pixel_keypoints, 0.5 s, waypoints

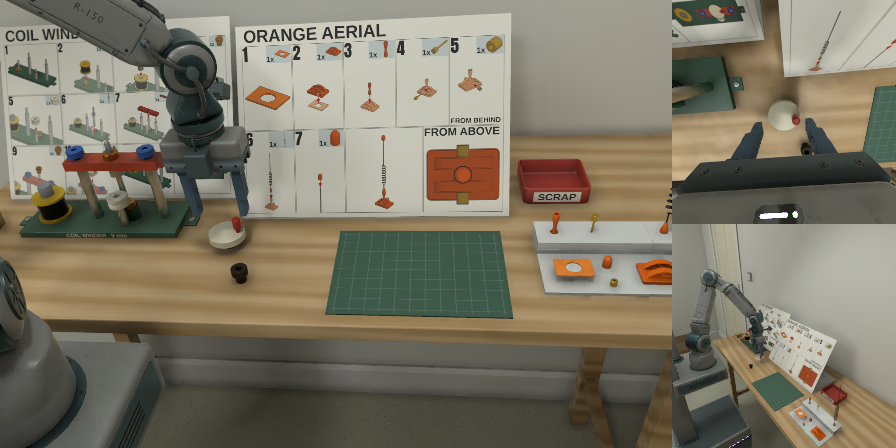R -171 -26 906, 9 80 60, 99 -1 -14, 60. Camera 572, -9 -80 -59

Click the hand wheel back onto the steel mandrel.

R375415539361516536421516535
